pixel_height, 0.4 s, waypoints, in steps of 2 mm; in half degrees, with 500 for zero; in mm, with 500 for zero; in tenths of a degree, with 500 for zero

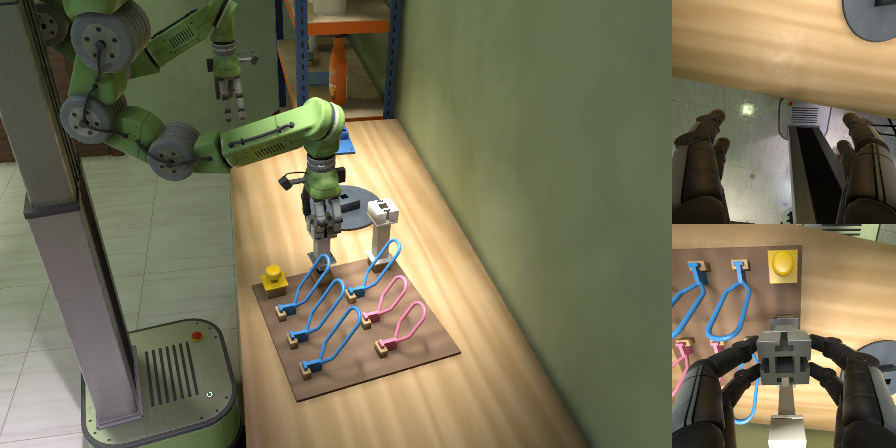R -22 763 1055, 0 100 0, -35 0 94, 47, tips 18 -31 146, 18 32 146, -18 32 146, -18 -31 146. L -285 691 1516, 0 100 0, 33 0 -94, 126, tips 18 74 147, 18 -74 147, -18 -74 147, -18 74 147. Base. Camera 1737, 1 59 81, 100 -1 0

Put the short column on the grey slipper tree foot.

R330184493500495500486t500530488i500456481m500456481r500542481 L229104523 B500500500
